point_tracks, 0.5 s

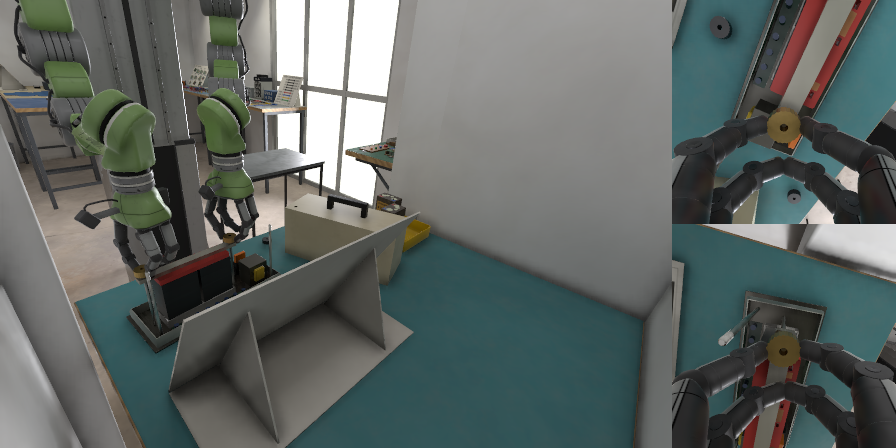R -340 74 592, -7 89 45, -89 -26 38, 20, tips 18 -18 146, 18 18 146, -18 5 141, -18 -5 141. L -229 18 719, -7 89 45, -95 -19 23, 21, tips 19 18 146, 18 -19 146, -18 -5 142, -18 6 142. Base. Camera 494, 7 -89 -45
0: (137.7, 203.3, 0.538)
1: (158.3, 266.3, 0.584)
2: (143.8, 259.6, 0.599)
3: (0.018, -0.018, 0.146)
4: (0.018, 0.018, 0.146)
5: (-0.018, 0.005, 0.141)
6: (-0.018, -0.005, 0.141)
10: (229.0, 180.1, 0.665)
11: (225.4, 229.1, 0.724)
12: (241.3, 232.6, 0.715)
13: (0.019, 0.018, 0.146)
14: (0.018, -0.019, 0.146)
15: (-0.018, -0.005, 0.142)
16: (-0.018, 0.006, 0.142)
base: (0.000, 0.000, 0.000)

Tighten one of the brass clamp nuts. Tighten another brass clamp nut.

0: (134.9, 202.5, 0.539)
1: (158.3, 264.2, 0.589)
2: (138.7, 259.8, 0.597)
3: (0.018, -0.019, 0.146)
4: (0.018, 0.019, 0.146)
5: (-0.018, 0.006, 0.141)
6: (-0.018, -0.006, 0.141)
10: (227.3, 179.6, 0.665)
11: (222.2, 229.5, 0.720)
12: (241.1, 231.3, 0.719)
13: (0.019, 0.019, 0.146)
14: (0.018, -0.020, 0.146)
15: (-0.018, -0.006, 0.142)
16: (-0.018, 0.007, 0.142)
